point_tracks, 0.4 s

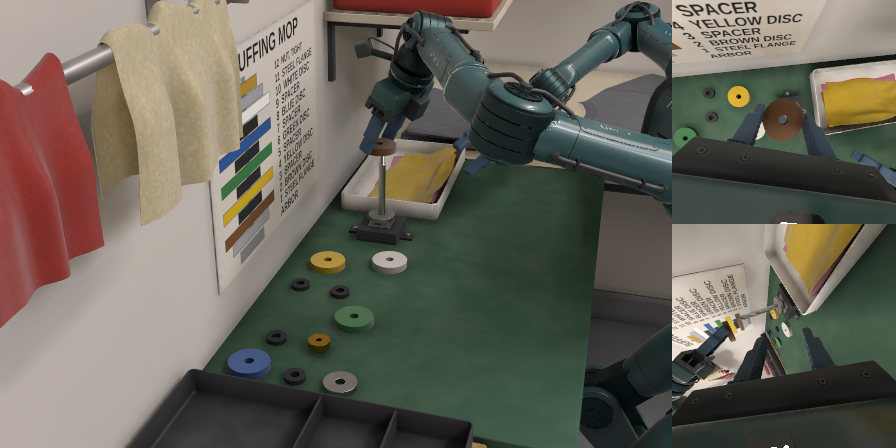R 236 -122 1559, -76 62 -19, 41 68 60, 50. L 70 -139 1419, -33 69 64, 61 -36 70, 53. Base. Camera 700, -1 -90 -44
0: (513.2, 116.2, 1.583)
1: (459.4, 141.5, 1.538)
2: (471.7, 169.9, 1.581)
10: (405.3, 80.6, 1.342)
11: (390.1, 132.4, 1.444)
12: (364.5, 145.5, 1.393)
base: (0.000, 0.000, 0.000)

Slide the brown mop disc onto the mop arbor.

0: (513.2, 116.2, 1.583)
1: (459.4, 141.4, 1.538)
2: (471.7, 169.9, 1.581)
10: (408.1, 76.8, 1.375)
11: (392.9, 128.0, 1.478)
12: (368.4, 140.1, 1.427)
